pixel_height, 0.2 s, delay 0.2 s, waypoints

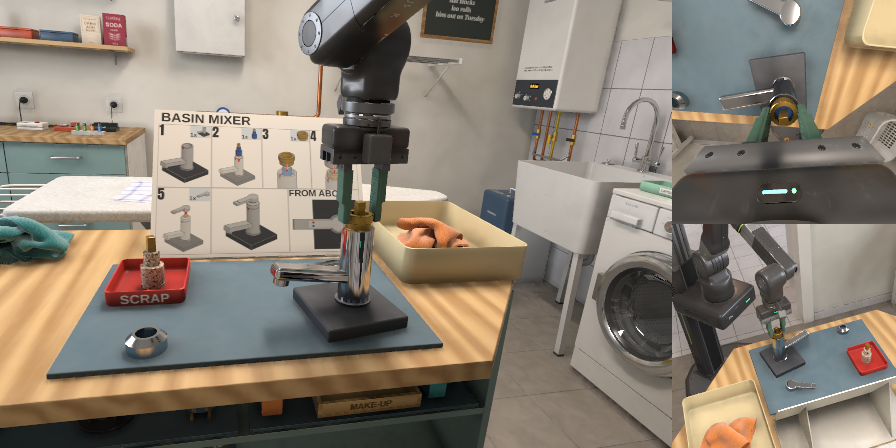R 44 167 608, 0 100 0, 92 0 39, 37. Camera 330, 2 29 96, 100 -6 0

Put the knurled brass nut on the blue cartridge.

R359214161500523501490
